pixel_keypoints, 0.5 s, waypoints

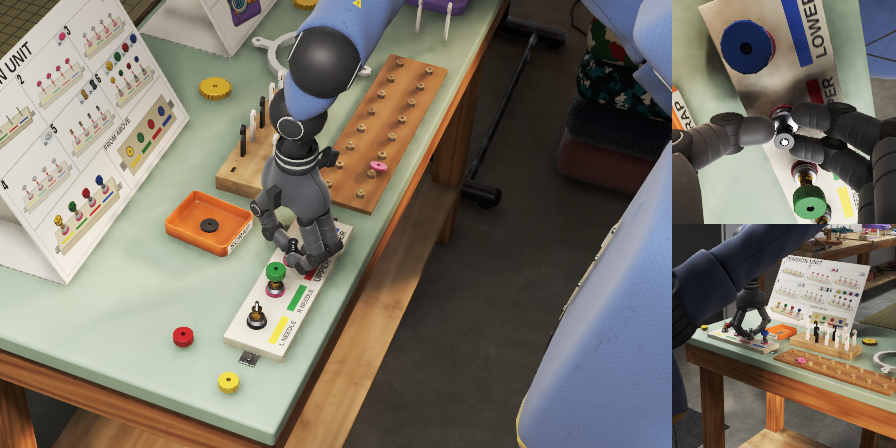R -64 43 1652, -5 72 69, 72 51 -47, 11, tips 0 -19 159, 15 15 161, -15 15 160. Base. Camera 2071, 6 -72 -69

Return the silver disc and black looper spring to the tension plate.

R459457502450540501463553503t500500500i500500500m500500500 B500500500
